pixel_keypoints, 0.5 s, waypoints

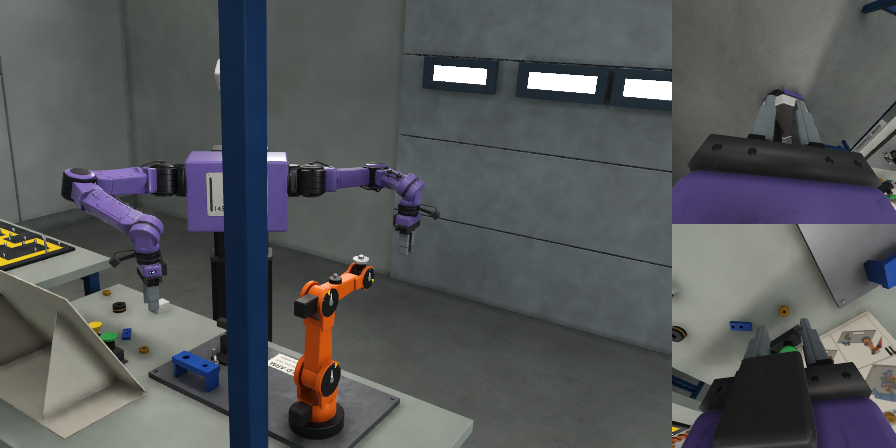R -519 219 1780, -2 95 30, 48 27 -83, 46. L 229 84 2078, -4 95 30, -49 25 -84, 26. Base. Camera 925, 3 -95 -31

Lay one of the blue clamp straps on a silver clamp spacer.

R254541542261592543255605541 L571484500566539500571534500 B500500500
